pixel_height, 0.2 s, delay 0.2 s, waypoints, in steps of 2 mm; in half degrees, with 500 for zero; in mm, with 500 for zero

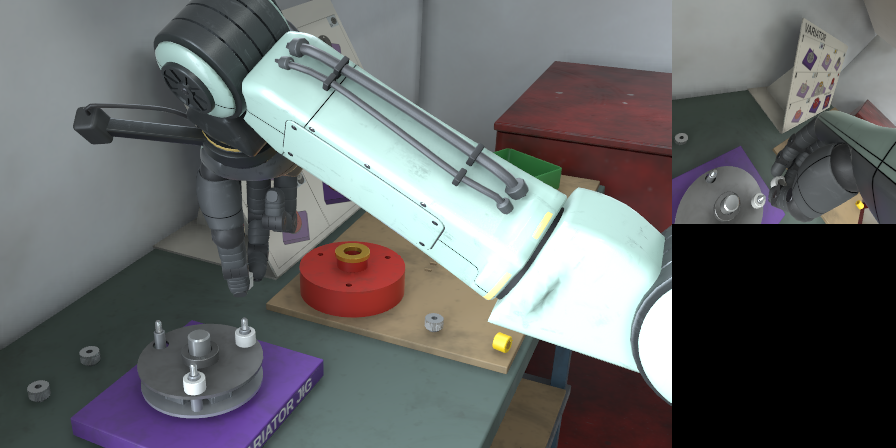R -86 347 628, -1 100 0, 5 0 100, 9, tips 20 43 149, 31 72 150, 8 71 150, -13 51 67. Camera 1278, 0 43 90, 100 0 0

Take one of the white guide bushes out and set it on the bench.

R344267462500483500491t500511496i499495498m500494498r500500500
